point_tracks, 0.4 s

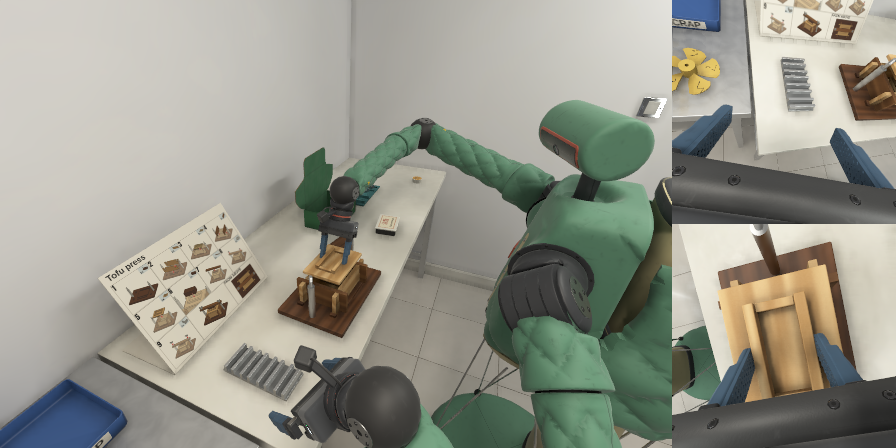R -7 103 1042, -16 97 18, -90 -22 39, 66. L -53 278 561, -51 31 80, 67 -43 60, 110. Base. Camera 753, 0 -87 -50
0: (338.8, 218.5, 1.020)
1: (345.1, 259.7, 1.025)
2: (320.5, 252.7, 1.058)
10: (341.7, 397.4, 0.465)
11: (330.0, 363.0, 0.600)
12: (273.1, 420.3, 0.522)
base: (0.000, 0.000, 0.000)

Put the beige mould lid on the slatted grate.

0: (338.0, 221.5, 1.026)
1: (343.1, 262.0, 1.033)
2: (321.3, 255.9, 1.062)
10: (341.8, 397.5, 0.465)
11: (330.1, 363.1, 0.600)
12: (273.1, 420.4, 0.522)
